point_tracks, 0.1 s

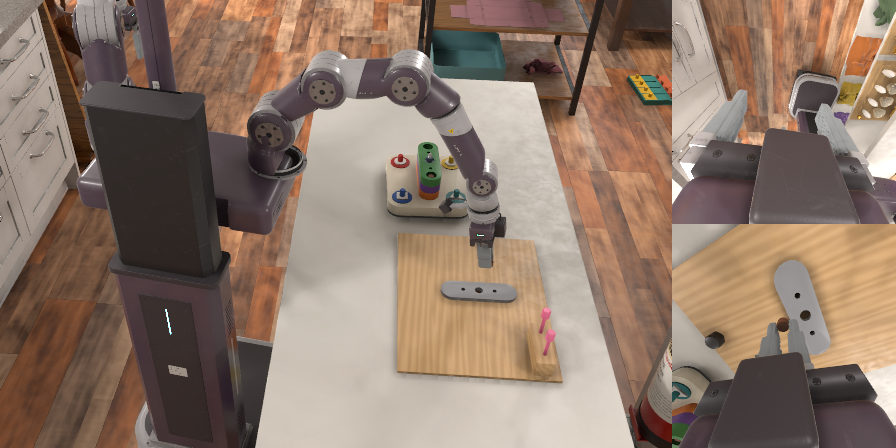R 341 80 1675, 16 79 59, -32 61 -73, 15. L -576 -467 1988, -2 77 64, 98 15 -16, 94. Base. Camera 1219, 1 -76 -64
0: (482.9, 216.1, 1.605)
1: (486.2, 253.3, 1.688)
2: (483.6, 263.1, 1.663)
10: (113.6, 7.6, 1.911)
11: (141.2, 52.5, 1.979)
12: (101.9, 47.6, 1.997)
base: (0.000, 0.000, 0.000)

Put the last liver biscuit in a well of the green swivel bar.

0: (473.5, 194.8, 1.643)
1: (476.4, 232.3, 1.726)
2: (474.0, 241.1, 1.702)
10: (113.5, 7.6, 1.911)
11: (141.1, 52.5, 1.980)
12: (101.8, 47.6, 1.998)
